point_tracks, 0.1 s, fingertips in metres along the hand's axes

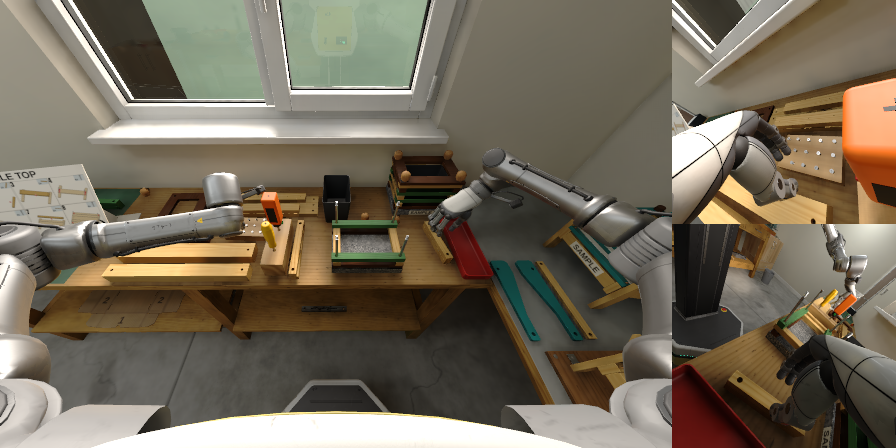R 366 20 748, -1 66 75, -97 17 -16, 36, tips 14 25 134, 25 76 136, 7 77 136, -12 78 131. L -317 -10 733, 0 66 75, 63 58 -51, 35, tips 14 -25 134, 25 -76 135, 7 -76 135, -11 -77 132. Base. Head 0 49. Camera 668, 0 -66 -75
0: (459.7, 202.7, 0.658)
1: (451.8, 227.4, 0.753)
2: (436.9, 230.4, 0.744)
3 thumb: (0.014, 0.025, 0.134)
4 index: (0.025, 0.076, 0.136)
5 middle: (0.007, 0.077, 0.136)
6 ring: (-0.012, 0.078, 0.131)
10: (224.4, 191.8, 0.643)
11: (241.6, 224.8, 0.719)
12: (234.6, 215.2, 0.747)
13 thumb: (0.014, -0.025, 0.134)
14 index: (0.025, -0.076, 0.135)
15 middle: (0.007, -0.076, 0.135)
16 ring: (-0.011, -0.077, 0.132)
base: (0.000, 0.000, 0.000)
head: (0.000, 0.849)

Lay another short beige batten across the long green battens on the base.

0: (454.8, 209.6, 0.681)
1: (448.0, 232.7, 0.775)
2: (433.6, 235.7, 0.766)
3 thumb: (0.015, 0.024, 0.134)
10: (224.5, 191.8, 0.643)
11: (241.6, 224.7, 0.719)
12: (234.7, 215.2, 0.747)
13 thumb: (0.015, -0.025, 0.134)
16 ring: (-0.012, -0.078, 0.132)
